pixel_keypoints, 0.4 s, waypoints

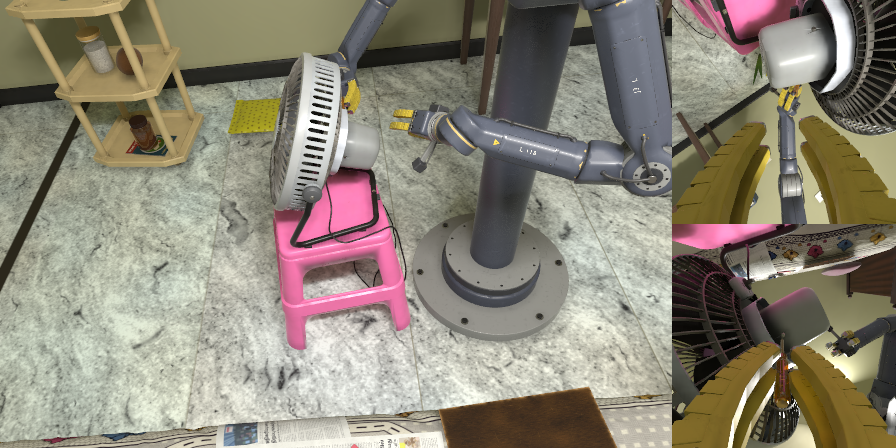R 24 -339 1542, 2 76 -65, 93 -25 -27, 9. L 169 -247 1278, -40 -23 88, -87 -20 -45, 35. Camera 1589, -10 -66 -74

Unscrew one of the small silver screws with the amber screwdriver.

R508293498506330499512324496 L594354500559345501575353499
